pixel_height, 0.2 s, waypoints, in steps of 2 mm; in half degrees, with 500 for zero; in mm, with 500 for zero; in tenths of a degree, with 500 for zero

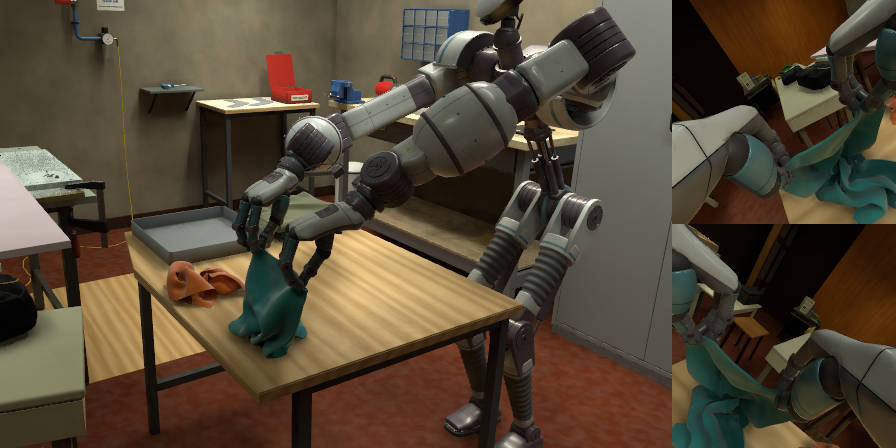R -154 467 1281, -18 97 -18, -68 -25 -68, 0, tips 23 51 152, 30 70 154, 6 67 153. L -56 482 1141, -22 98 -1, 89 21 41, 0, tips 23 -52 151, 28 -73 155, 6 -65 152. Base. Camera 1372, 1 31 95, 100 -3 0

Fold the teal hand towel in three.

R260234462503500497500t502527488i499482492m501492496 L303264457498500497500t502475489i500522491m500505497 B500500500
